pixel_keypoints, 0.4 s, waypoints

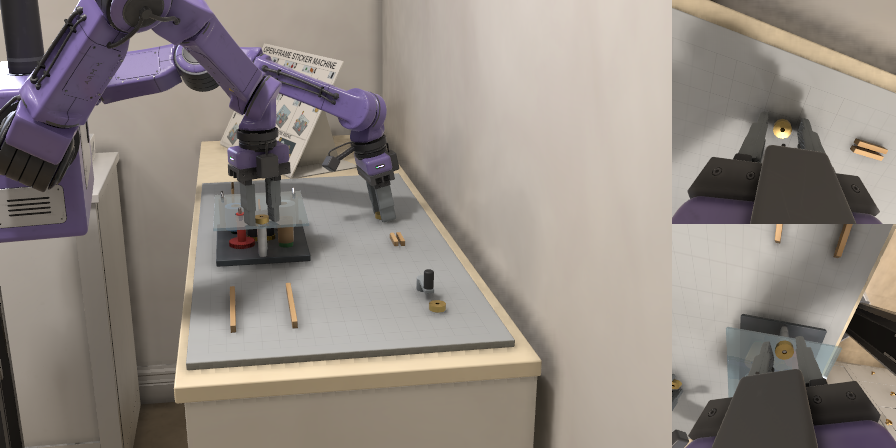R -128 -15 1541, 2 95 32, -88 17 -45, 34. L 95 -27 1783, 22 91 36, 26 30 -92, 44. Base. Camera 574, -2 -95 -32

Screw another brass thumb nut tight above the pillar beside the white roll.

R422385500434479506416492494 L534395500 B500500500
